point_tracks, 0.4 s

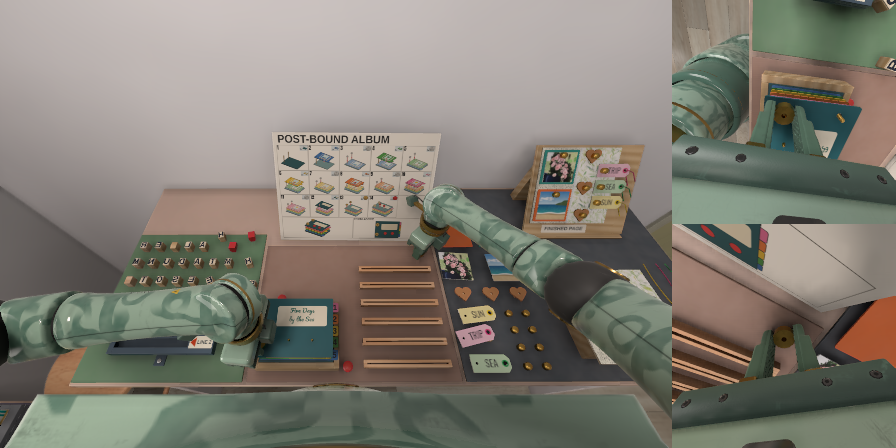R 235 76 773, 0 59 81, 74 -54 39, 24. L -152 235 551, -1 58 81, 9 -81 58, 22. Base. Head 0 54. Camera 1472, 0 -58 -81
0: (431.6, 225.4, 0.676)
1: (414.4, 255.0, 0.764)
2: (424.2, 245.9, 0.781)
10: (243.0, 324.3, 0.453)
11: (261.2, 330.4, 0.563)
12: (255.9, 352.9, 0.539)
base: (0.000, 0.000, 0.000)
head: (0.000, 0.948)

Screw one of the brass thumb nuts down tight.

0: (431.6, 225.4, 0.675)
1: (417.1, 252.5, 0.769)
2: (421.6, 248.3, 0.776)
10: (242.9, 323.5, 0.453)
11: (259.8, 327.3, 0.566)
12: (257.3, 355.7, 0.535)
head: (0.002, 0.947)
